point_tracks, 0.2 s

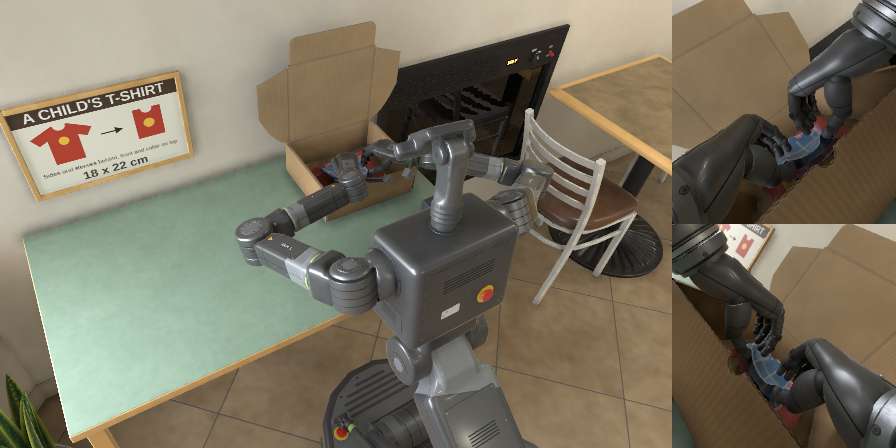R 103 -181 1698, -48 42 77, -72 -69 -7, 17, tips 15 31 124, 21 63 125, 4 63 125, -12 63 121, -27 64 110. L 43 -158 1671, -5 23 97, 11 97 -22, 15, tips 15 -32 125, 21 -62 125, 4 -62 125, -13 -62 122, -27 -64 109. Base. Camera 1157, 4 -70 -71
0: (389.0, 145.4, 1.606)
1: (371.8, 169.7, 1.700)
2: (363.5, 161.5, 1.697)
3: (0.015, 0.031, 0.124)
4: (0.021, 0.063, 0.125)
5: (0.004, 0.063, 0.125)
6: (-0.012, 0.063, 0.121)
7: (-0.027, 0.064, 0.110)
10: (351.8, 158.5, 1.555)
11: (349.4, 177.3, 1.667)
12: (348.1, 166.5, 1.675)
13: (0.015, -0.032, 0.125)
14: (0.021, -0.062, 0.125)
15: (0.004, -0.062, 0.125)
16: (-0.013, -0.062, 0.122)
17: (-0.027, -0.064, 0.109)
base: (0.000, 0.000, 0.000)

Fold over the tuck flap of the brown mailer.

0: (389.4, 144.3, 1.602)
1: (373.0, 169.5, 1.696)
2: (363.1, 159.8, 1.693)
3: (0.015, 0.027, 0.124)
4: (0.021, 0.066, 0.125)
5: (0.004, 0.066, 0.125)
6: (-0.012, 0.067, 0.121)
7: (-0.027, 0.069, 0.110)
10: (352.1, 157.4, 1.551)
11: (349.8, 177.5, 1.663)
12: (348.3, 164.5, 1.672)
13: (0.015, -0.028, 0.125)
14: (0.021, -0.065, 0.125)
15: (0.004, -0.065, 0.125)
16: (-0.013, -0.066, 0.122)
17: (-0.028, -0.067, 0.109)
